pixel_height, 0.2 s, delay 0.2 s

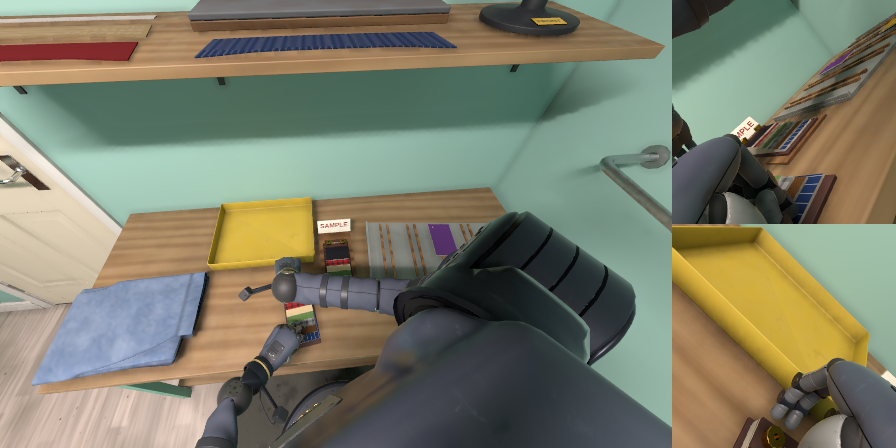R -157 749 359, -1 100 5, -26 -5 96, 28, tips 15 25 124, 24 68 125, 6 68 125, -10 40 66, -21 39 60. L -99 780 195, 28 86 42, -49 50 -71, 0, tips 21 -44 80, 17 -51 125, 6 -44 74, -10 -40 66, -22 -38 60. Base. Head -42 52. Camera 796, 0 79 62, 100 0 0

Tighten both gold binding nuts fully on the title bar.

R285279048500469500501t500500500i500501500m500500500r500500500l501500499 L301338010499500501500t500500500i500498500m500500500r500501501l500500500 B500500500
